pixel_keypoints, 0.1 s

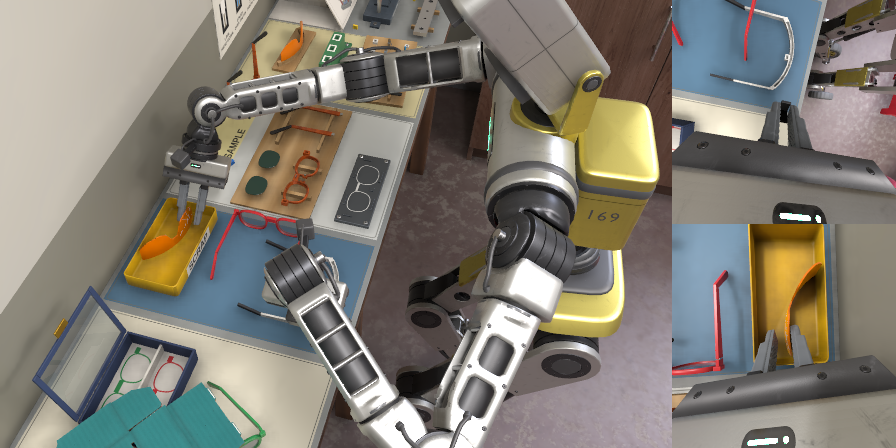R -271 -15 1315, -22 90 37, -97 -21 -7, 20. L -33 128 1087, 10 31 95, 96 22 -17, 12. Base. Camera 1040, 1 -64 -77

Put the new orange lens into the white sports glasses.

R362382486362478487341471487 L467597500484625501472620499 B500500500
